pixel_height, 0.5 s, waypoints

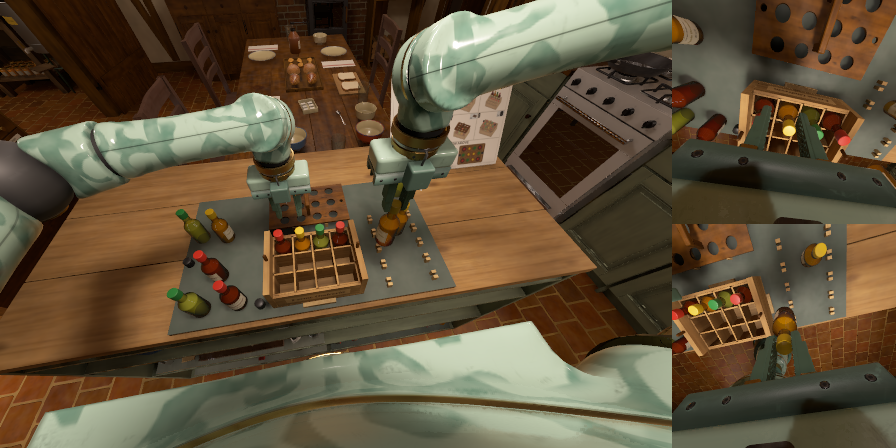R 106 306 261, 0 100 0, 99 0 16, 20. L -107 398 316, 0 100 -1, 99 0 16, 34. Base. Camera 572, 0 82 58, 100 0 0

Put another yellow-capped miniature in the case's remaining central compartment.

R331210256501499500480 L238205173500500501500 B500500500
